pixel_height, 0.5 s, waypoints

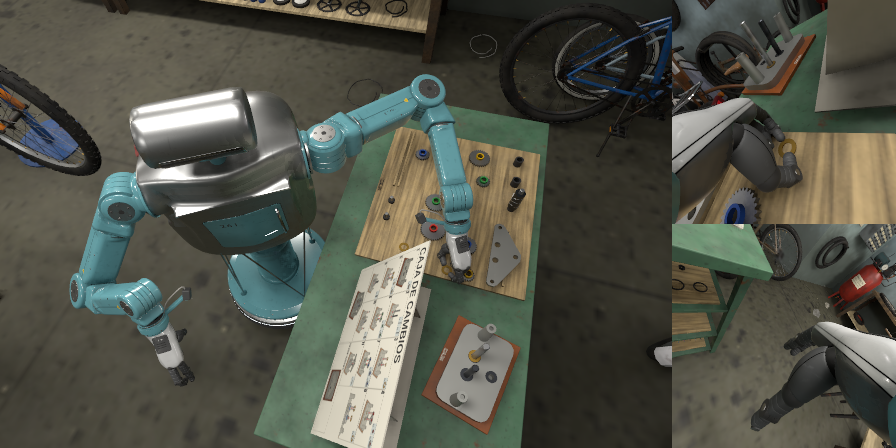R -435 1009 209, -3 100 9, 26 10 -96, 96, tips 15 -12 123, 21 106 124, 4 106 125. L 245 1021 425, -14 99 -5, -37 -1 93, 11, tips 18 -28 107, 18 -64 108, 7 -43 68. Base. Camera 1026, -5 87 49, 100 6 0

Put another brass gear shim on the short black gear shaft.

R185354017500500500500 L447267023500500500489t499497498i501505498m500499496 B500500500
